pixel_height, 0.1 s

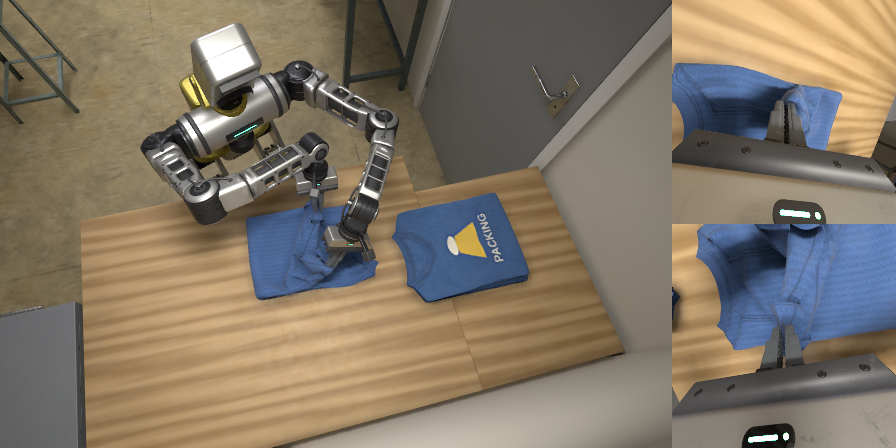R -22 1119 508, 5 94 -33, -97 -3 -23, 6. L 20 1120 341, -35 86 -38, -89 -43 -15, 3. Base. Camera 1223, 2 93 38, 100 -3 0

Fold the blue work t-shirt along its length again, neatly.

R322206087501500501497 L336262086501501501501
